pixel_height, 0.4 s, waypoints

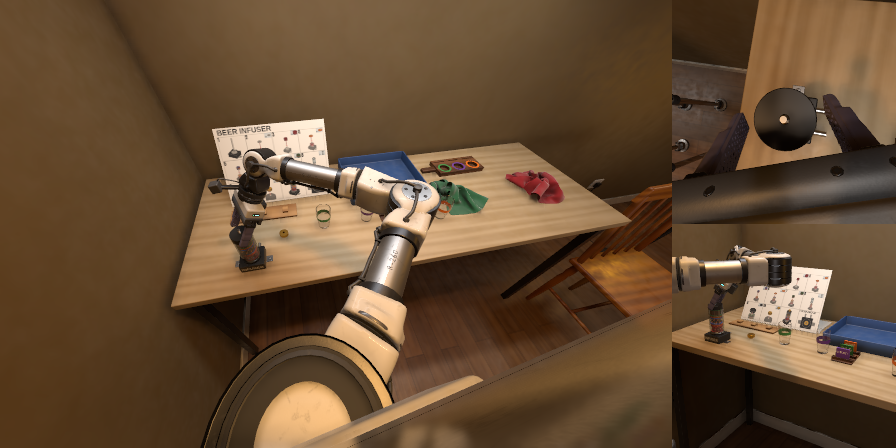R -278 502 405, -44 86 -28, -54 0 84, 76. Camera 660, 0 75 66, 100 0 0

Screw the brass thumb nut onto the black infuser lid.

R244220182506500491481
